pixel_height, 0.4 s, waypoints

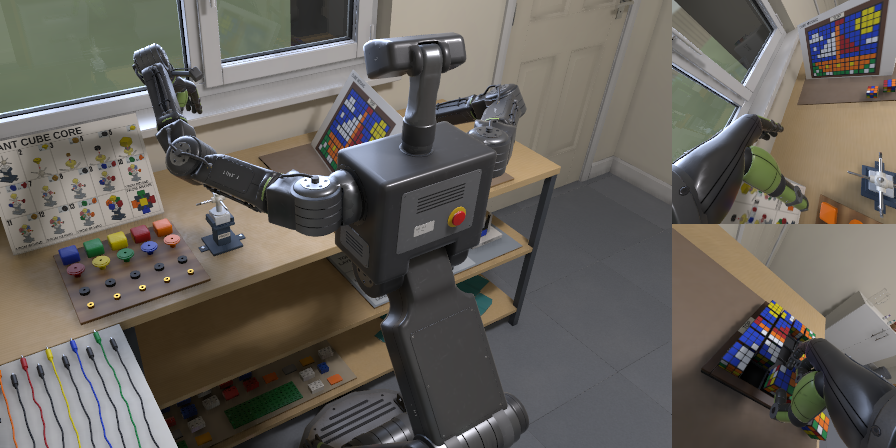R 376 1031 1806, 0 100 2, 85 -1 52, 18, tips 17 24 107, 17 70 107, 7 45 62, -10 43 56, -22 42 51. L -369 747 1514, 0 100 1, -27 1 -96, 96, tips 15 12 123, 21 -106 124, 4 -106 125, -13 -107 122, -28 -104 102. Base. Camera 1086, 2 58 82, 100 -3 0

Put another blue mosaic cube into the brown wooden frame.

R440167040500500500485t501510497i501490496m500500500r500500500l500500500 L187118339500500500500 B500500500
